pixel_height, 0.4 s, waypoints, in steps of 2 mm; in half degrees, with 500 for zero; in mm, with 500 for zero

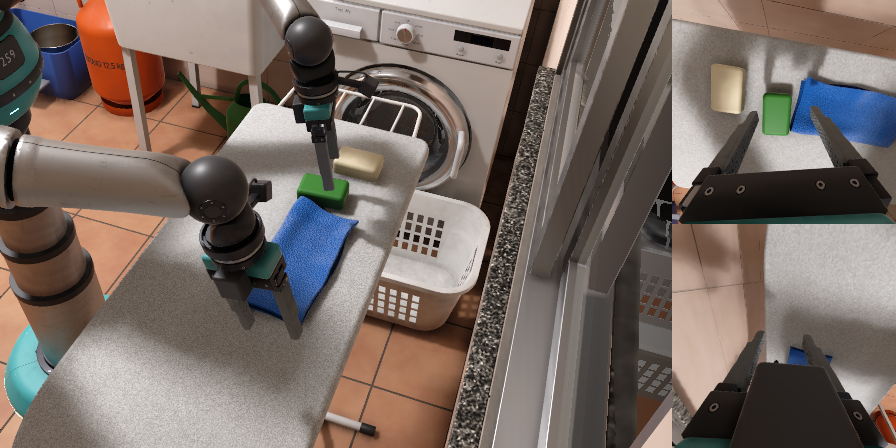R -60 674 497, 21 98 0, -92 20 35, 56. L 14 720 857, 17 98 -7, -10 -5 -99, 77. Camera 1685, 2 71 71, 100 -3 0

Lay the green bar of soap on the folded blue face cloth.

R269323505 L327167478505517500500
